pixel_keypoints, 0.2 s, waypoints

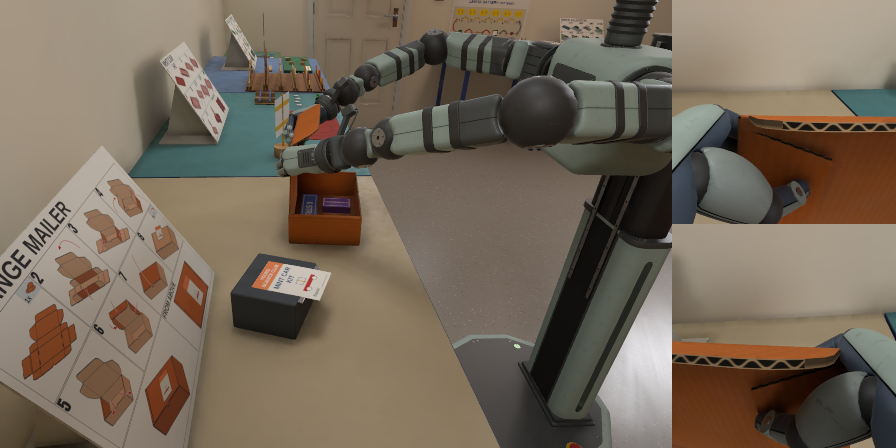R -91 -198 1030, -11 88 -46, -99 -9 5, 6, tips 10 30 104, 18 47 105, 3 48 104, -11 50 102. L -86 -128 912, -19 6 98, 98 -6 20, 4, tips 12 -34 102, 17 -50 104, 3 -52 105, -10 -55 102. Base. Camera 1318, 4 -87 -50

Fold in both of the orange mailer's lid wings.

R467317500464375500457375500t502508497i500497498m500497499r500499500 L465387502463407501455407503t504483492i499512495m500509497r500504499 B500500500
